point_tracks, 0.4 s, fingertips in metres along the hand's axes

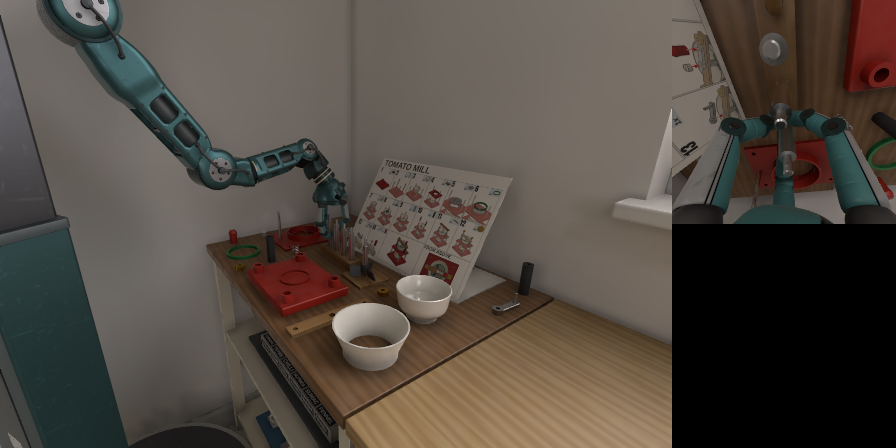R -17 26 1026, 1 95 31, -100 -2 9, 8, tips 0 -11 151, 12 7 152, -12 7 152. Base. Camera 420, -1 -95 -32
0: (328.7, 192.0, 0.988)
1: (334.2, 231.8, 1.025)
2: (324.6, 231.6, 1.027)
3 thumb: (0.000, -0.011, 0.151)
4 index: (0.012, 0.007, 0.152)
5 middle: (-0.012, 0.007, 0.152)
base: (0.000, 0.000, 0.000)

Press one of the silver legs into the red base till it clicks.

0: (327.3, 173.3, 0.968)
1: (338.5, 214.8, 1.003)
2: (317.8, 214.4, 1.009)
3 thumb: (0.000, 0.021, 0.126)
4 index: (-0.028, -0.016, 0.112)
5 middle: (0.028, -0.016, 0.112)
